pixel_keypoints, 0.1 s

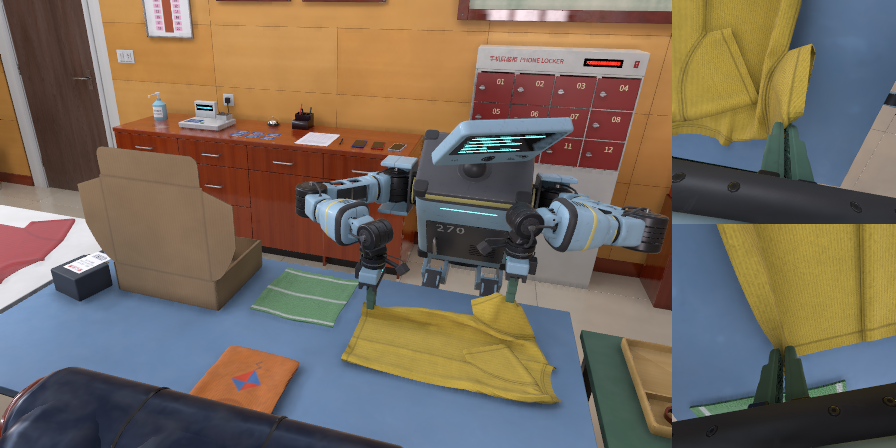R 95 215 1293, -2 91 41, -32 38 -87, 5. L 439 182 1199, -1 91 40, 31 -38 87, 3. Base. Camera 1536, 1 -91 -41

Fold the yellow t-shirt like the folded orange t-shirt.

R535560493535613496532622490 L681545478673608476673612481 B500500500
